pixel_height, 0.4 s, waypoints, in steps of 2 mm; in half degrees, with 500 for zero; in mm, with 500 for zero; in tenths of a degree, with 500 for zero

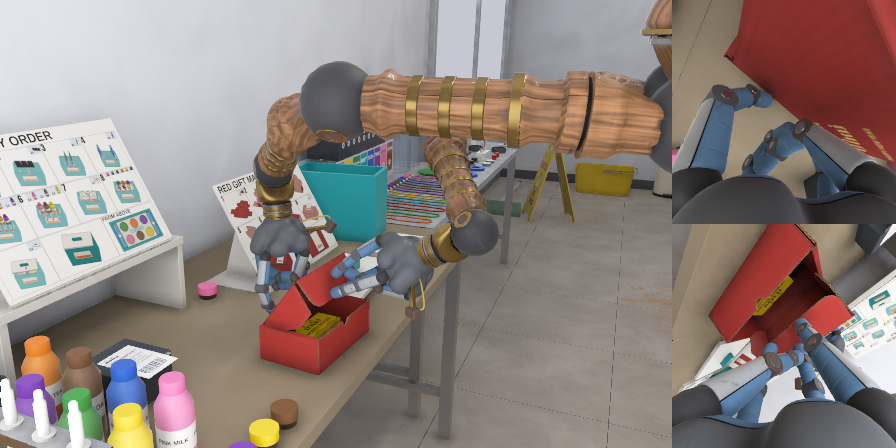R 32 472 1148, -74 53 42, -46 -85 26, 0, tips 0 27 160, 31 5 190, -1 36 190, -32 2 189. L -105 530 1223, 8 100 -4, 87 -9 -49, 0, tips 0 -35 114, 37 2 177, 0 8 139, -49 2 179. Base. Camera 1377, 0 29 96, 100 0 0

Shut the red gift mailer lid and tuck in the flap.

R349286452500500500500t500502498i505501500m500496499r500502500 L286297424500500500500t500500505i515496504m500507490r504496500 B500500500
